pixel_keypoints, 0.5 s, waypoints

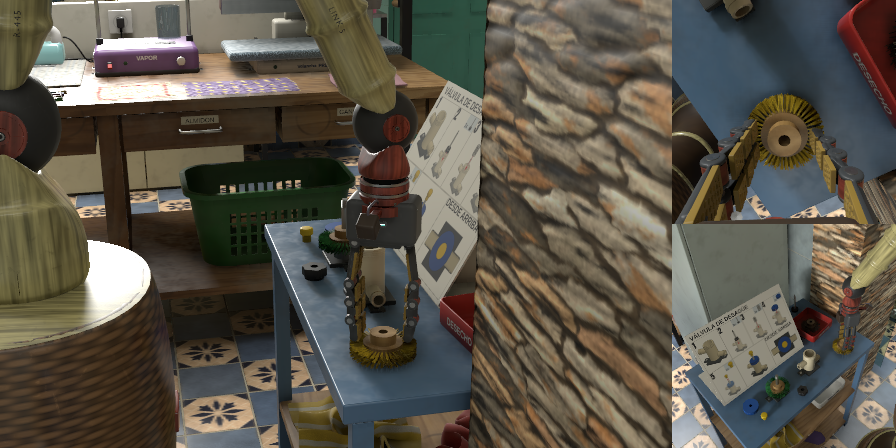R 63 134 1267, 1 95 33, 97 8 -24, 56. Camera 588, -1 -94 -33

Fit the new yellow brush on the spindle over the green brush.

R547521500531643497561649503
